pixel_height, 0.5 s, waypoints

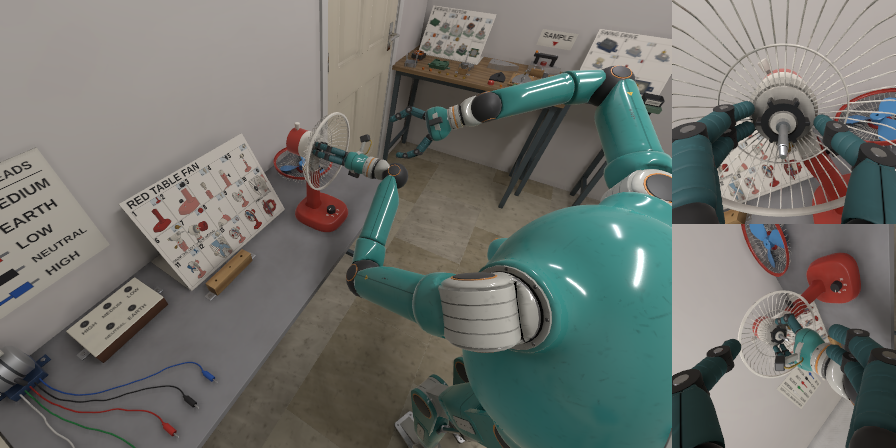R 193 470 821, -83 51 24, 24 70 -67, 89, tips 0 -54 146, 12 53 147, -12 52 147. L -24 524 824, -85 1 53, 44 56 70, 60, tips 0 40 145, 12 -37 146, -12 -38 146. Base. Camera 796, 2 71 70, 100 -2 0

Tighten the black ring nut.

R397136326500500500501t500500500i500500500m500500500 L323149274608500434499t500500500i500500500 B500500500
